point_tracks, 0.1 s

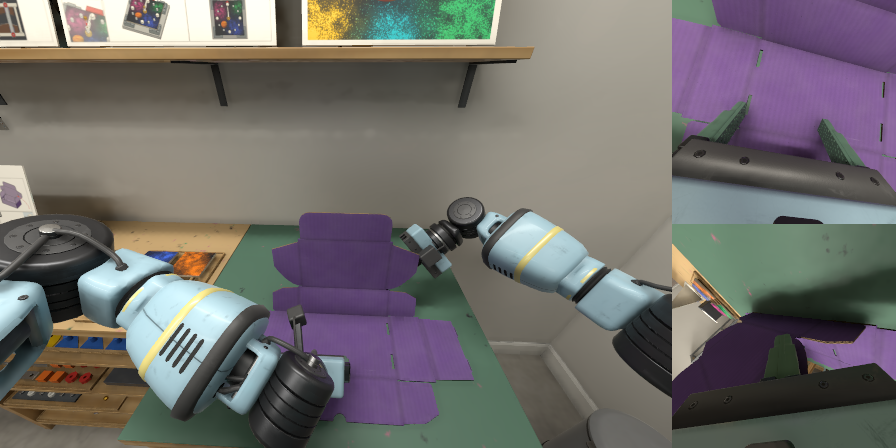R 125 120 530, -75 64 17, 66 74 13, 0. L -41 265 446, 3 36 93, 100 3 -4, 100. Base. Head 2 34. Camera 486, 0 -83 -56
0: (432.4, 242.9, 0.510)
1: (386.7, 272.3, 0.529)
2: (392.1, 278.5, 0.532)
10: (304.5, 376.2, 0.334)
11: (345.0, 361.8, 0.443)
12: (283.2, 358.5, 0.448)
base: (0.000, 0.000, 0.000)
head: (0.039, 0.590)

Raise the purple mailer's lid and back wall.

0: (435.3, 254.3, 0.476)
1: (386.4, 283.8, 0.506)
2: (392.2, 289.5, 0.511)
10: (305.3, 376.9, 0.342)
11: (344.9, 363.1, 0.451)
12: (284.0, 361.0, 0.455)
head: (0.038, 0.590)
